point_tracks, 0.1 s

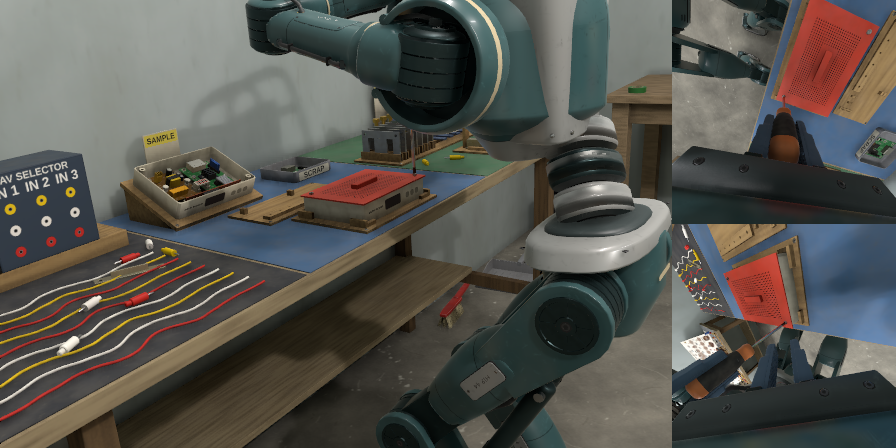R 186 -225 1355, -22 91 -34, 52 41 75, 19. L 142 -245 1259, 10 94 32, -85 -8 52, 29. Base. Camera 376, -8 -95 -31
0: (433.3, 67.9, 1.396)
1: (419.8, 110.5, 1.340)
2: (427.6, 120.4, 1.369)
10: (403.9, 32.9, 1.221)
11: (396.9, 97.1, 1.272)
12: (419.7, 96.6, 1.247)
base: (0.000, 0.000, 0.000)

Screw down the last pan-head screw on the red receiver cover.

0: (433.3, 67.9, 1.396)
1: (419.9, 110.5, 1.340)
2: (427.7, 120.4, 1.369)
10: (404.1, 29.6, 1.220)
11: (403.1, 94.0, 1.261)
12: (413.1, 93.5, 1.254)
